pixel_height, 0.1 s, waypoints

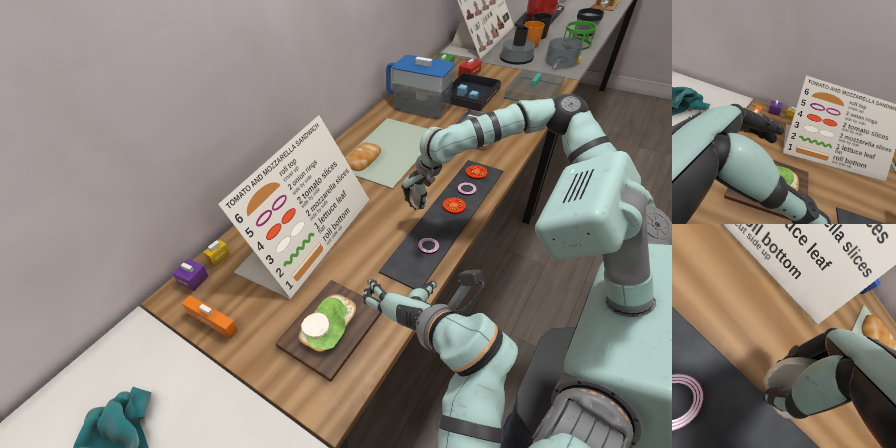R 155 798 889, 26 95 -18, -77 31 55, 1, tips 14 32 104, 20 48 105, 5 46 105. L 56 578 447, 12 49 86, 99 -6 -11, 81, tips 13 10 103, 18 -89 104, 3 -89 105. Base. Camera 887, -6 69 72, 100 9 0

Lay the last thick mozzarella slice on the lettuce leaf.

R399220109500500500499t500504499i500499500m500497498 L400285309500500500500 B499500500
